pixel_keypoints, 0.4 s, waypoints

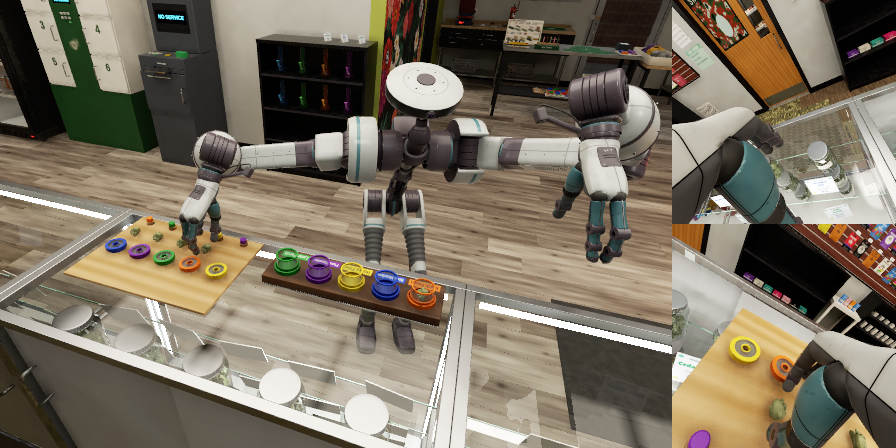R -358 50 1092, -4 85 53, -47 45 -76, 29, tips 21 23 153, 22 92 155, 8 54 93. L 459 12 762, -2 84 54, -1 -54 84, 119, tips 21 14 152, 30 -130 154, 6 -130 154. Base. Camera 678, 2 -84 -54

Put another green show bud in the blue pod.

R362473504374525501364535507t500506500i501492500m500500500 L762423500 B500500500
